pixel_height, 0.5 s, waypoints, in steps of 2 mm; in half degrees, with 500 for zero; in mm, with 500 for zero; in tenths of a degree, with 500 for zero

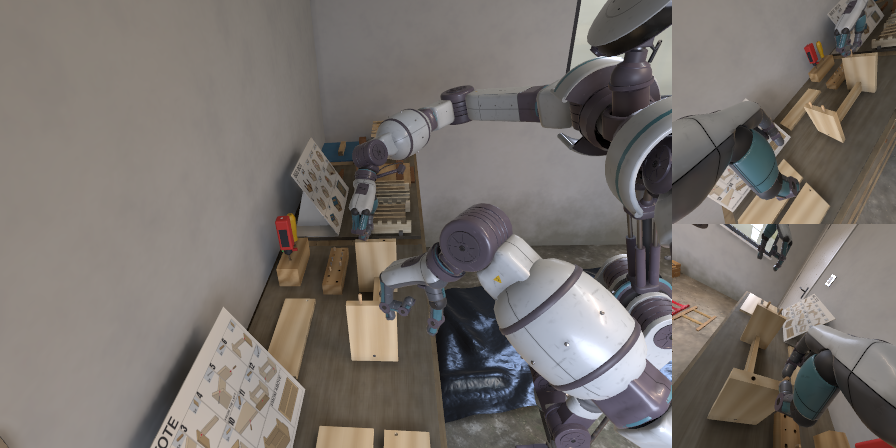R 23 672 1092, -6 99 -15, -37 -16 -92, 0, tips 24 43 133, 27 70 136, 9 55 81. L 87 568 621, 0 100 0, 84 0 -55, 41, tips 22 -16 154, 22 -100 155, 9 -54 93. Base. Camera 1704, -5 49 87, 100 9 0

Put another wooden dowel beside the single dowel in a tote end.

R364237516500501500507t500495501i499508499m500499510 L409317568500500500501t500500500i500500500m500500500 B499500500
